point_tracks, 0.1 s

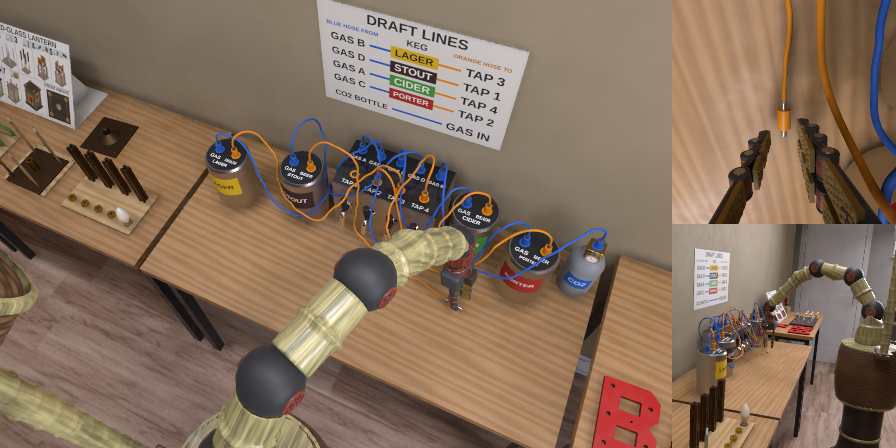R 333 204 1507, 18 59 79, 57 -72 40, 32. Base. Camera 2242, -6 -53 -85
0: (456.8, 275.2, 1.413)
1: (452.7, 305.1, 1.497)
2: (461.8, 290.5, 1.517)
base: (0.000, 0.000, 0.000)

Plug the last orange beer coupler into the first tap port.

0: (450.5, 274.9, 1.435)
1: (446.4, 304.4, 1.519)
2: (455.9, 290.3, 1.540)
